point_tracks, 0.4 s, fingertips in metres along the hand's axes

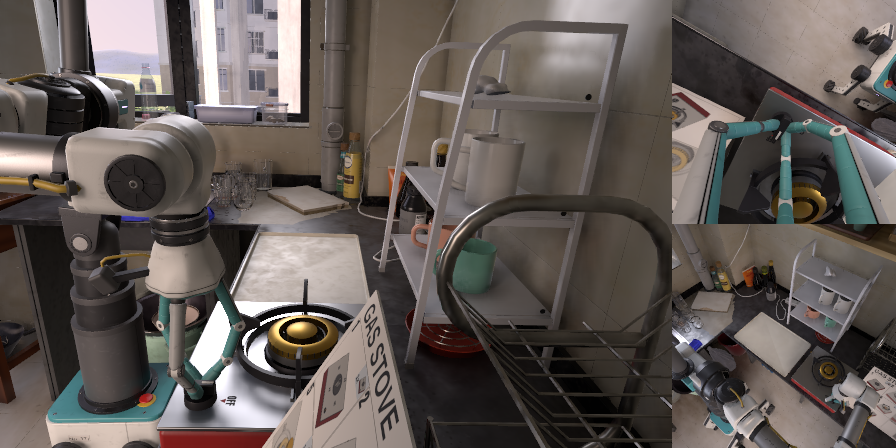R -171 202 543, -1 93 36, 0 -36 93, 5, tips 0 -13 195, 3 6 196, -4 6 196. Base. Camera 465, 3 -95 -32
0: (189.2, 300.9, 0.500)
1: (196.6, 390.8, 0.531)
2: (202.4, 376.6, 0.555)
3 thumb: (0.000, -0.013, 0.195)
4 index: (0.003, 0.006, 0.196)
5 middle: (-0.004, 0.006, 0.196)
base: (0.000, 0.000, 0.000)

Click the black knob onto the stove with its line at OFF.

0: (188.8, 301.2, 0.498)
1: (195.4, 393.4, 0.527)
2: (202.8, 375.5, 0.556)
3 thumb: (0.000, -0.015, 0.195)
4 index: (0.008, 0.006, 0.196)
5 middle: (-0.008, 0.007, 0.196)
